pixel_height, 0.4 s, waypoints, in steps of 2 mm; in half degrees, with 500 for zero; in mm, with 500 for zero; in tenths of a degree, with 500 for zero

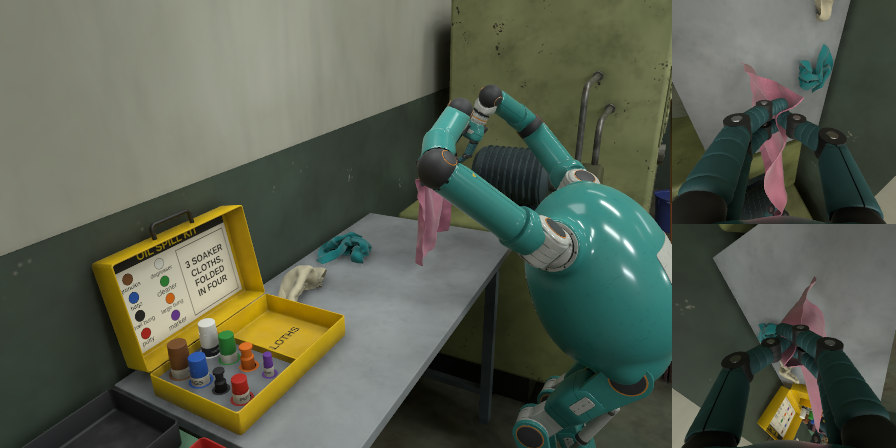R 369 470 1722, -42 89 18, 59 42 -69, 0, tips 0 0 143, 12 -1 146, -12 5 147. L 239 469 1516, -35 89 30, -75 -46 48, 0, tips 0 -1 143, 12 -4 149, -12 -4 148. Base. Camera 1643, -2 37 93, 100 6 0

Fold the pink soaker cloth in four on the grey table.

R455158587501500501500t500528479i500477485m500475485 L426177588500500500500t500474481i500529482m500527483 B417492511
